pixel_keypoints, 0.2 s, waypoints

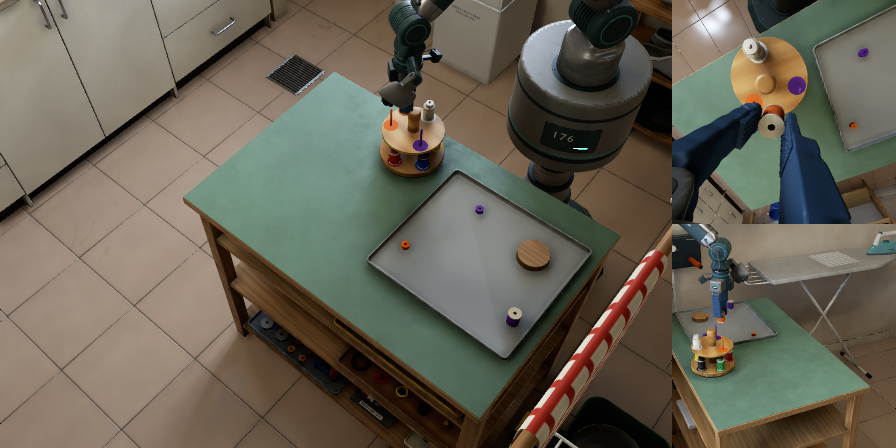R 171 -289 1768, 5 58 81, 12 80 -58, 29. Base. Camera 2331, -4 -58 -81

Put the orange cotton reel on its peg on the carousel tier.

R560254513558301511560318514 B500500500
